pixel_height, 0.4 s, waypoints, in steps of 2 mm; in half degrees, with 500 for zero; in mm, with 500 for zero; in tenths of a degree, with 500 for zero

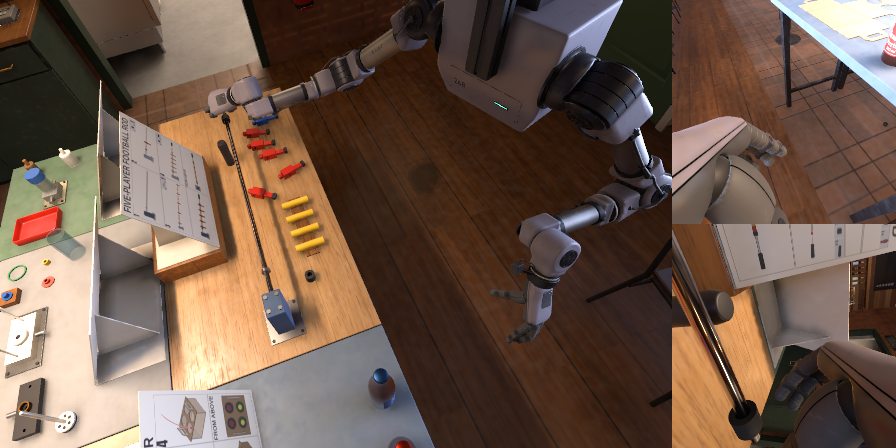R -515 871 1130, -27 71 65, -95 -8 -31, 44, tips 14 17 124, 23 77 126, 5 76 126, -11 40 66, -27 38 59. L 312 958 350, -49 86 16, -26 -31 91, 96, tips 15 12 123, 26 -105 124, 5 -106 125, -16 -106 122, -40 -102 103. Base. Camera 1873, -9 82 56, 99 11 0

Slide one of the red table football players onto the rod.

R225114506483524516501t500500500i500500500m500500500r500500499l500500499 L503315457t500500500i500500500m500500500 B500500501
